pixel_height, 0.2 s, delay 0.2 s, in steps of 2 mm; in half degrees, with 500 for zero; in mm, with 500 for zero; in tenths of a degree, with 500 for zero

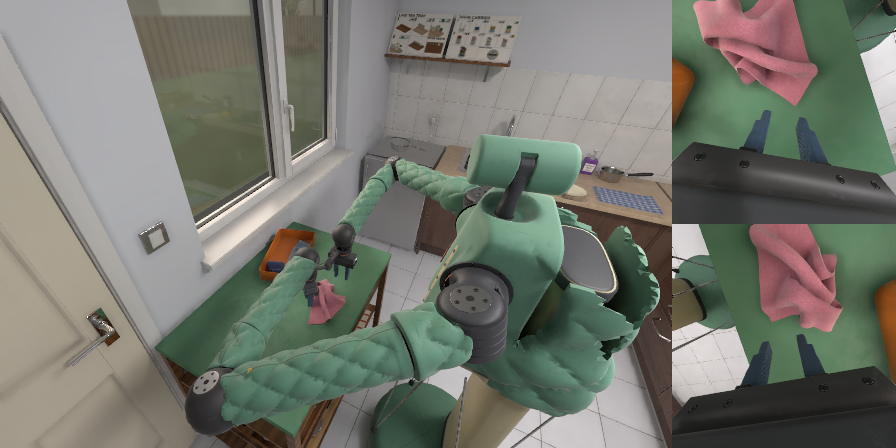R 44 905 896, 0 100 -2, -92 1 40, 36. L -82 903 766, 0 100 2, 31 2 -95, 36. Base. Camera 1824, 1 58 81, 100 -2 0

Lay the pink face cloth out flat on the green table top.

R345280461502485499500 L310303461498532500500 B500500500
